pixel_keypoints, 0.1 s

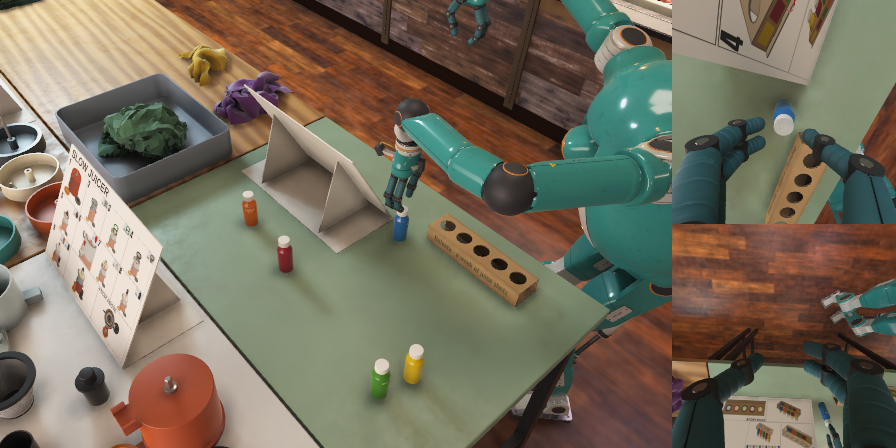R 345 -509 1561, 0 72 70, 73 48 -49, 43, tips 0 -31 145, 12 29 146, -12 29 146. L 160 -61 1386, 0 72 70, 59 -56 58, 40, tips 0 29 145, 12 -28 146, -12 -28 146. Base. Camera 1052, 1 -72 -70

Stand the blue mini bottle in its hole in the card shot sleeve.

R634152500616210501637223499t500500500i500500500m500500500 L571407505572458503561475506t500496500i500504500m500505500 B500500500
